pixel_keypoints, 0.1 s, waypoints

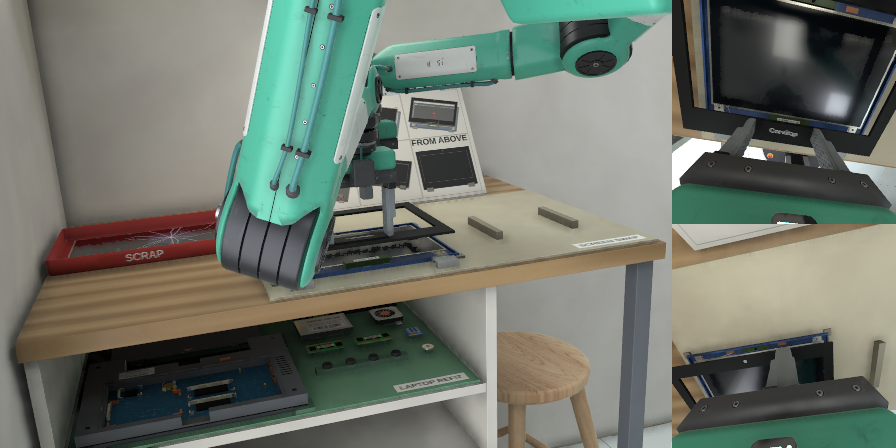R 53 -57 1200, 7 96 26, 97 -13 23, 0. L 35 11 1020, 6 96 27, 97 -13 23, 81. Base. Camera 342, -7 -96 -26

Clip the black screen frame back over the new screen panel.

R525349499522453499535450500 L522390503556503502498514504 B500500500
